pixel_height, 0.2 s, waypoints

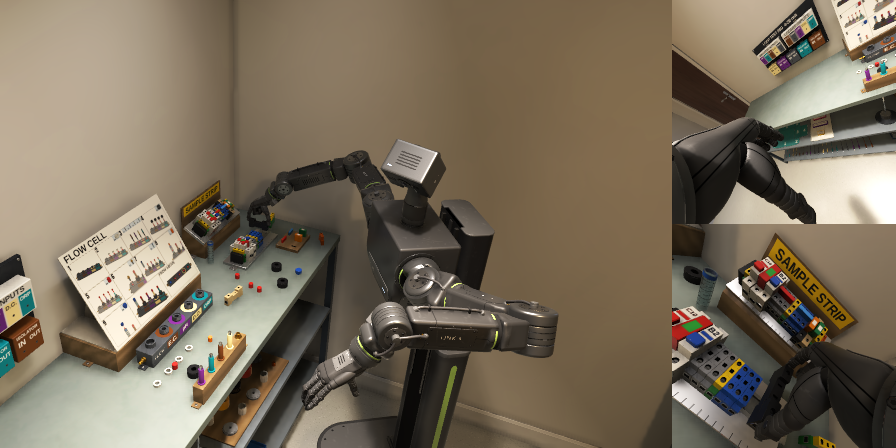R -209 1094 1902, 1 100 0, -94 1 33, 51, tips 13 -4 104, 13 82 106, 6 37 53, -8 34 48, -18 34 44. L 60 842 798, 0 100 0, 98 0 21, 81, tips 13 10 103, 18 -89 104, 3 -90 105, -11 -90 102, -24 -88 86. Base. Camera 1193, 4 49 87, 100 -8 0

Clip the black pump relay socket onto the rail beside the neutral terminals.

R258227063501500500485t500519501i501481502m500500500r500500501l500500500 L330394351 B500500500
